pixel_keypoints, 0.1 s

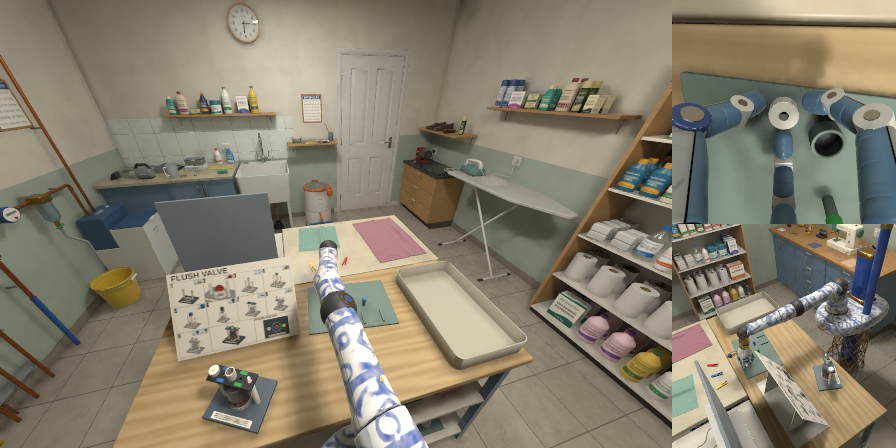R -41 289 1040, -5 76 65, 96 20 -17, 36, tips 0 -26 147, 22 13 146, -23 13 146. Base. Camera 1624, 0 -86 -51

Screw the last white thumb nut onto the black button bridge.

R491567501486590500495593502t500502500i498499500m502500500 B500500500
